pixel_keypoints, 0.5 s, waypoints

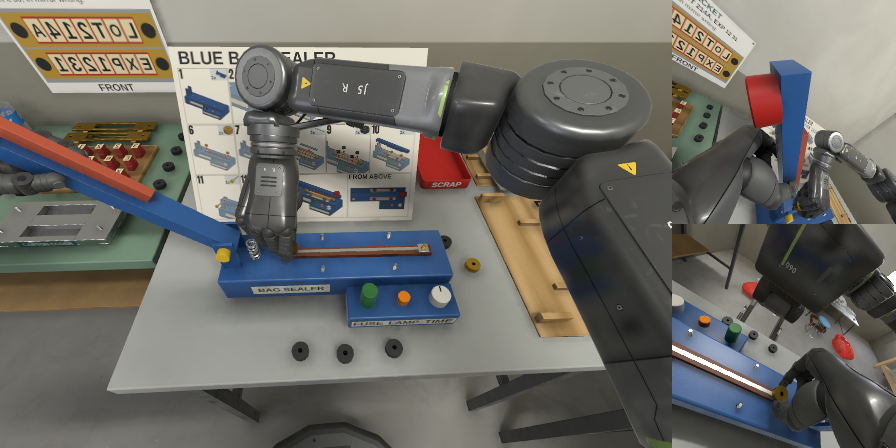R -70 33 439, 0 63 77, -9 77 -63, 9, tips 14 30 124, 15 63 125, 7 45 62, -10 42 56, -22 42 51. L -293 -63 310, 98 9 17, 4 77 -64, 16, tips 15 -25 124, 15 -66 126, 6 -45 62, -10 -43 55, -22 -41 51. Base. Head -4 40. Camera 446, 2 -64 -77

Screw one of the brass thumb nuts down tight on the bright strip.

R443443500457523492450537507t504516495i503483494m500500500r500501499l500500500 L115390499221421515232402484t503485496i502516496m500500500r500500500l500500500 B500500500
